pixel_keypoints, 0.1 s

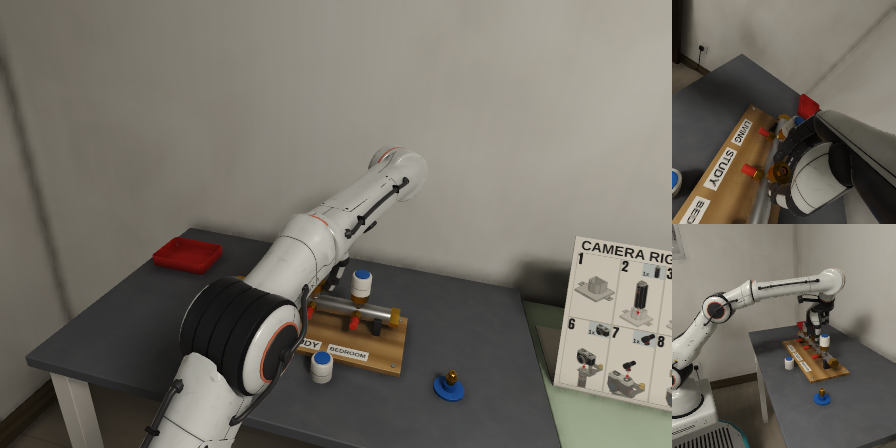R -41 118 873, -6 89 46, -93 -22 29, 31, tips 21 40 177, 35 92 179, 8 92 178, -15 61 80, -31 60 72. Base. Camera 595, 8 -89 -44

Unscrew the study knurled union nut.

R482507500491592491470576507t500498500i500501500m500502500r500500500l501500500 B500500500
